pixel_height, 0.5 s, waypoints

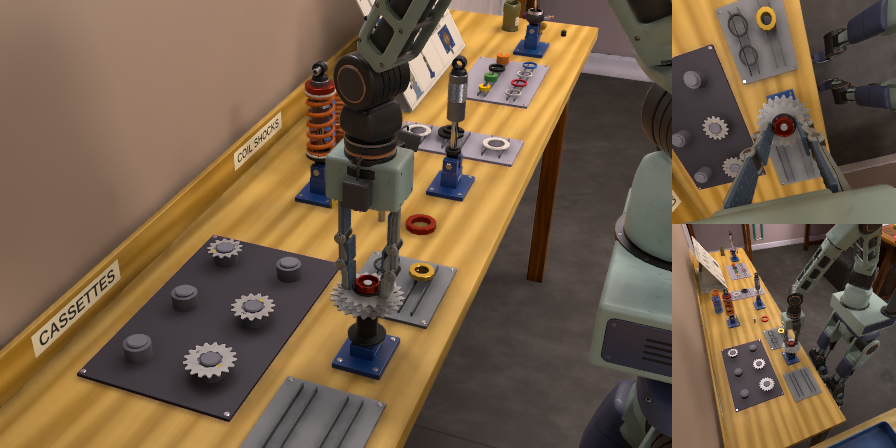R 39 679 969, 0 100 0, 92 0 -40, 40. Base. Camera 806, 0 53 85, 100 0 0

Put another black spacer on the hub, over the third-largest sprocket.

R367275127500500500515 B500500500
